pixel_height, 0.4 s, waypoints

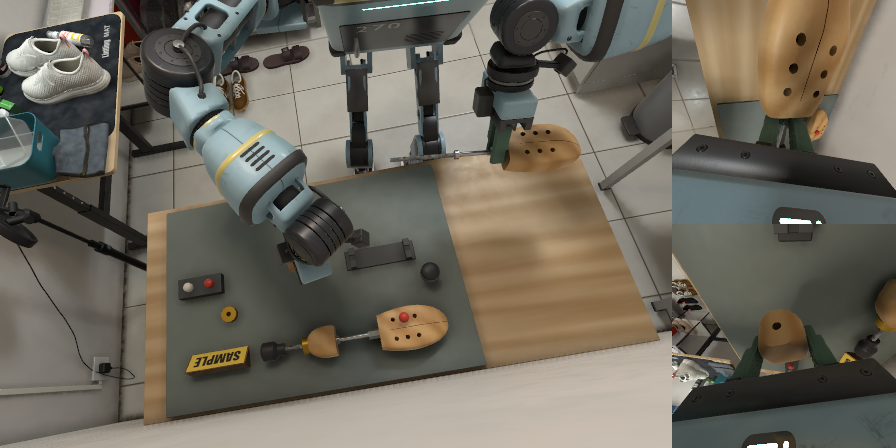R -146 690 198, -34 93 11, 32 23 -92, 54. L 207 606 347, 1 90 -43, 4 -43 -90, 15. Base. Camera 787, -10 93 35, 99 10 0

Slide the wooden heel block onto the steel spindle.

R310232118522421464490 L494151182500500500485 B500500500
